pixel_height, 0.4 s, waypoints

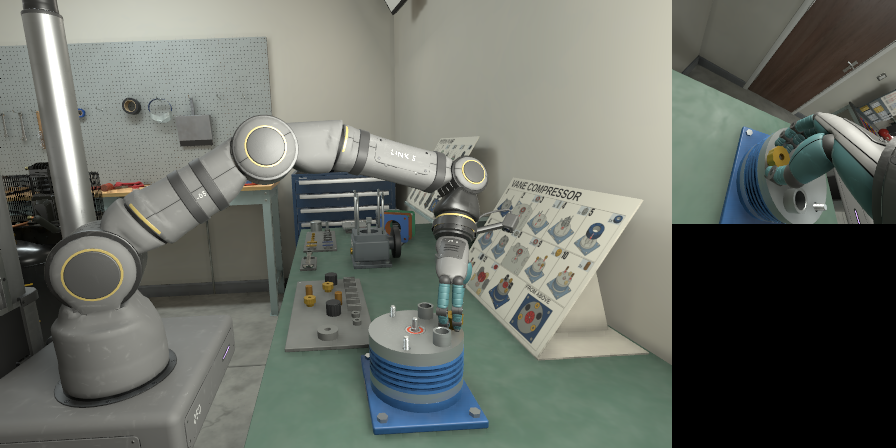R 162 253 530, 1 100 0, -47 1 -88, 26, tips 12 19 104, 20 58 105, 4 58 105. Base. Camera 368, -1 20 98, 100 4 0

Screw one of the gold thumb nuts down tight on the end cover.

R453316116500382500510t500495499i500504500m500505500 B500500500
